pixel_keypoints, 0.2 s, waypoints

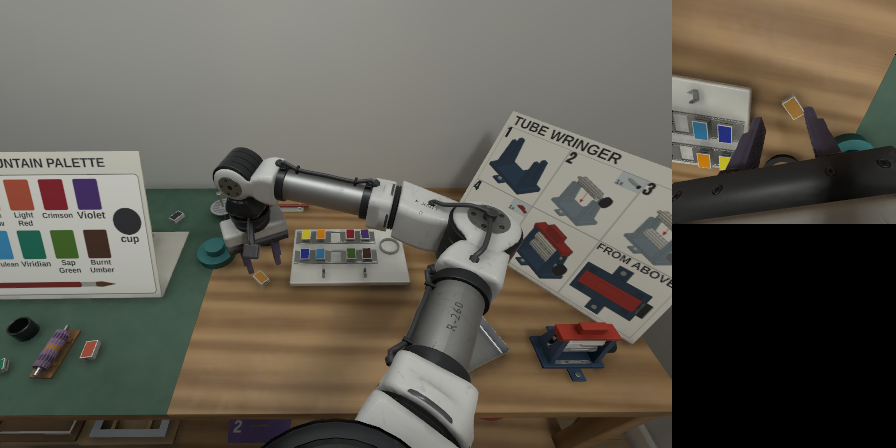R -149 79 679, 1 70 71, -92 29 -28, 46. Base. Head 0 45. Camera 606, 0 -71 -71

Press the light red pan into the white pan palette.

R350528434384572457355605429 B500500500
